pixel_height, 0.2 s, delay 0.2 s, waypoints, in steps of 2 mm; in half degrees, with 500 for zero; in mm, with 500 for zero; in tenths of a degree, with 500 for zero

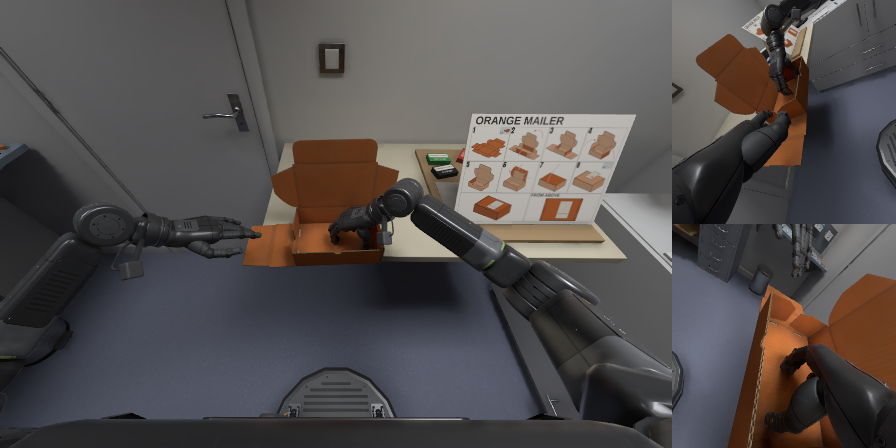R 40 548 389, 0 100 0, -95 0 30, 65, tips 15 6 125, 23 87 125, 6 86 125, -10 40 66, -21 39 60. L -271 486 306, 9 99 5, -85 11 -51, 29, tips 58 -93 75, 27 -144 97, 3 -132 120, -15 -126 116, -39 -113 95. Base. Camera 1445, 0 77 64, 100 0 0

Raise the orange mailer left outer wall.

R350245444499500500496t500503499i500499500m500499501r500500499l499501499 L222255480500501500498t497505498i500500500m499516507r495516508l494513508 B500500500
